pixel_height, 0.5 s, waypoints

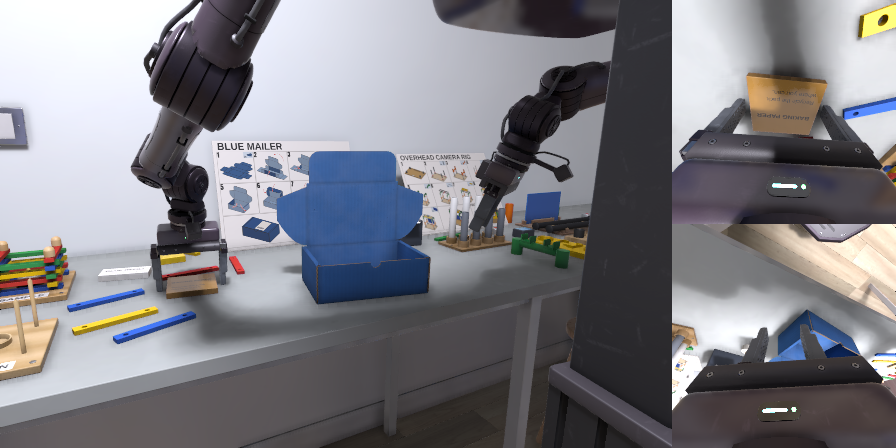R 282 157 777, -31 93 21, -56 0 -83, 46. L -290 286 786, -6 99 16, -94 0 -35, 110. Base. Camera 302, 0 21 98, 100 -1 0

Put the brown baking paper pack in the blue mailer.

R479221145 L191280016500500500492 B500500500
